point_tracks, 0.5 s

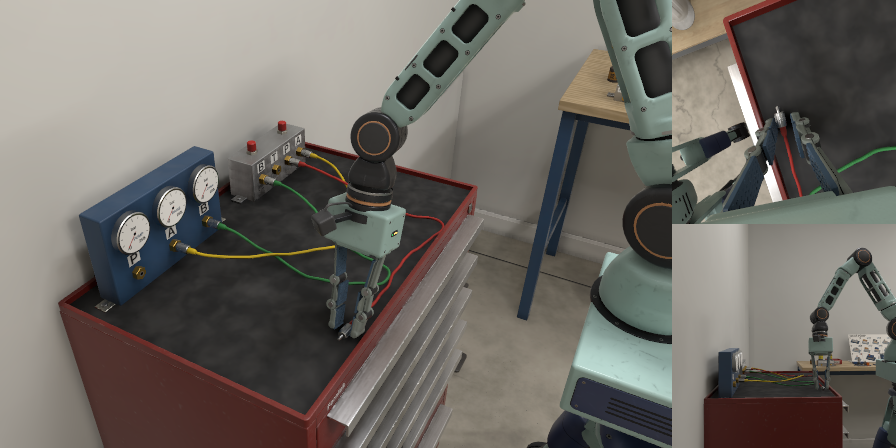R 18 140 913, -14 93 35, -84 -30 45, 24. Base. Camera 646, 0 -83 -55
0: (359.8, 243.0, 0.871)
1: (360.0, 322.3, 0.903)
2: (334.6, 311.3, 0.923)
base: (0.000, 0.000, 0.000)

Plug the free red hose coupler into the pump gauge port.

0: (359.3, 243.5, 0.872)
1: (353.1, 319.8, 0.909)
2: (341.4, 314.8, 0.918)
